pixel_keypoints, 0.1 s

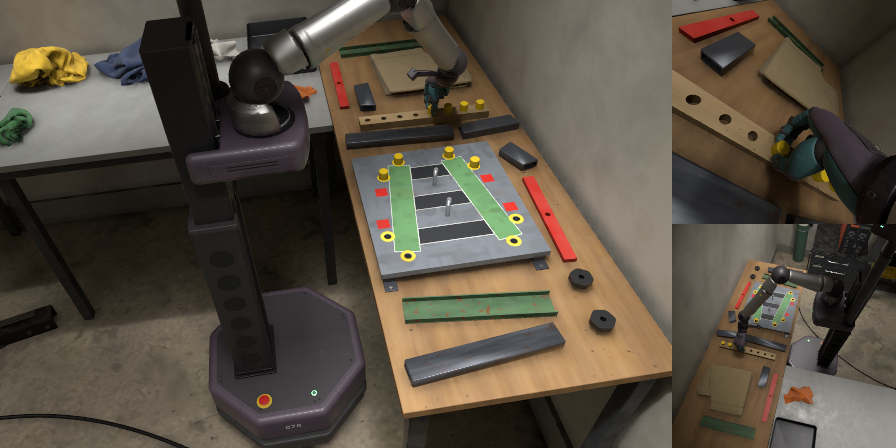R 294 -356 1663, 5 72 69, -11 -69 72, 18, tips 15 31 123, 24 64 125, 6 65 124, -10 40 64, -21 39 57. Base. Camera 1804, -6 -72 -70

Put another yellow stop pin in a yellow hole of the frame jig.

R597269497596326501594320494t500510498i499494498m500493498r500500497l500500499
